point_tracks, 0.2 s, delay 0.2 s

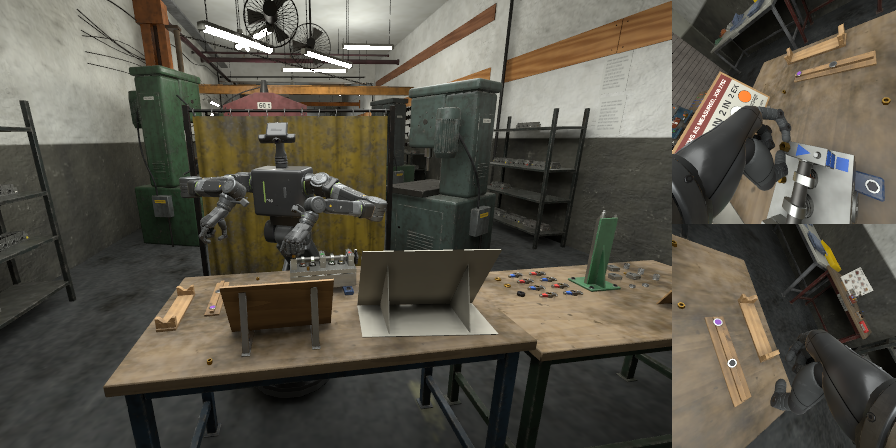R -476 73 1251, -7 94 33, -67 20 -71, 18, tips 17 24 107, 17 70 108, 6 43 74, -10 40 66, -22 39 60. L -164 132 1247, 0 97 26, 67 -19 72, 0, tips 9 -35 107, 27 -56 108, 6 -45 70, -10 -41 62, -22 -40 56. Base. Camera 590, -1 -97 -26
0: (211.6, 212.4, 1.212)
1: (217.9, 240.5, 1.265)
2: (208.8, 242.8, 1.238)
3: (0.017, 0.024, 0.107)
4: (0.017, 0.070, 0.108)
5: (0.006, 0.043, 0.074)
6: (-0.010, 0.040, 0.066)
7: (-0.022, 0.039, 0.060)
10: (291.9, 227.2, 1.216)
11: (295.0, 256.1, 1.254)
12: (291.0, 257.5, 1.240)
13: (0.009, -0.035, 0.107)
14: (0.027, -0.056, 0.108)
15: (0.006, -0.045, 0.070)
16: (-0.010, -0.041, 0.062)
17: (-0.022, -0.040, 0.056)
base: (0.000, 0.000, 0.000)

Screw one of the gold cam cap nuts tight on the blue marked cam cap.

0: (211.5, 212.4, 1.212)
1: (217.9, 240.5, 1.265)
2: (208.8, 242.8, 1.238)
5: (0.007, 0.044, 0.073)
6: (-0.010, 0.040, 0.065)
7: (-0.021, 0.038, 0.059)
10: (291.8, 227.2, 1.216)
11: (295.6, 255.9, 1.257)
12: (290.3, 257.8, 1.237)
13: (0.018, -0.032, 0.106)
14: (0.019, -0.062, 0.108)
17: (-0.022, -0.041, 0.056)
